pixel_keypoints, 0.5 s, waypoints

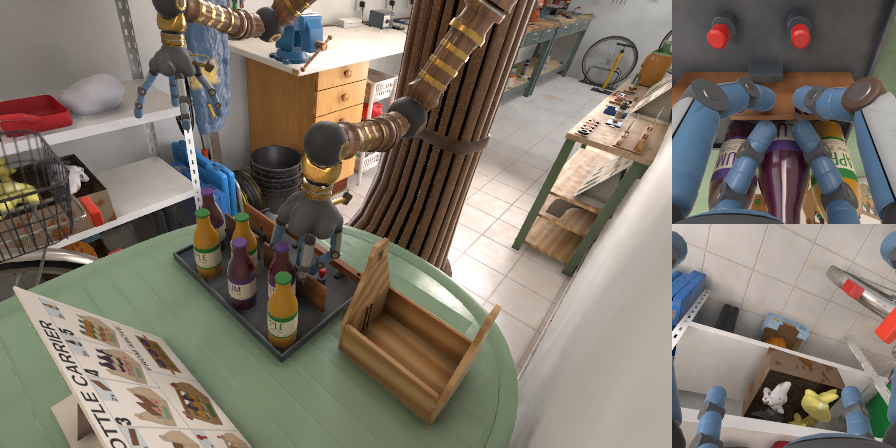R -458 -329 1090, -12 84 53, -88 15 -44, 195, tips 0 -110 179, 109 0 179, 0 109 179, -109 0 179. L -76 93 813, -21 85 49, 98 14 16, 29, tips 0 25 179, 24 0 178, 0 -24 179, -24 0 179. Base. Camera 1384, 10 -79 -60

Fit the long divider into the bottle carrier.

R340267500382331500304332500 L474496505474567504454563505t500495500i496500500m500504500r504500500 B500500500
